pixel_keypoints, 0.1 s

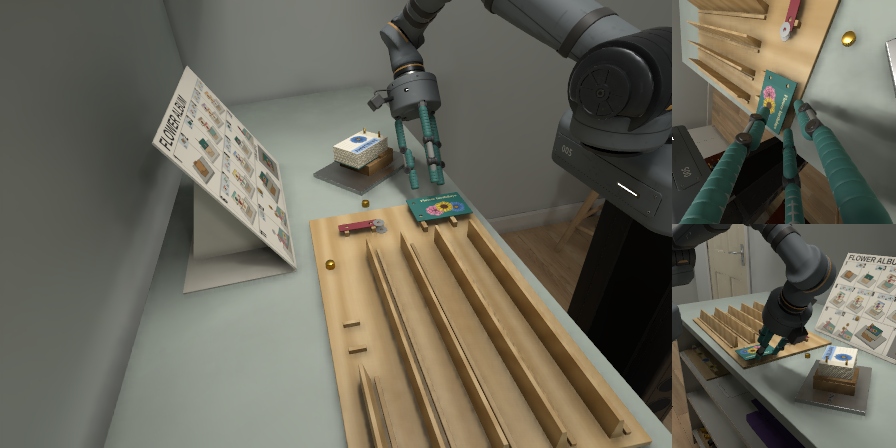R 184 -89 803, 17 98 -8, -88 19 43, 45. Camera 461, -9 -81 -58

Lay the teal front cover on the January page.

R583332476613416480574428492
